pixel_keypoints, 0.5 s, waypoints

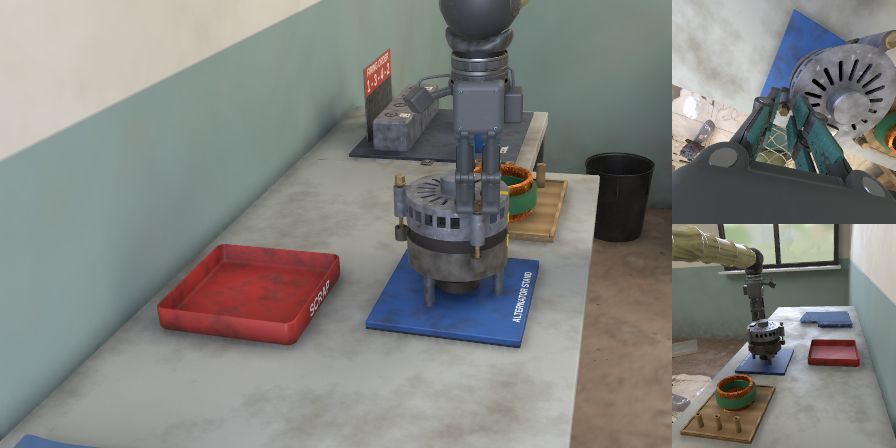R 172 -36 957, 6 91 42, 18 -42 89, 20. Camera 1318, -6 -91 -41

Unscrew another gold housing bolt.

R641311500625458513655450487
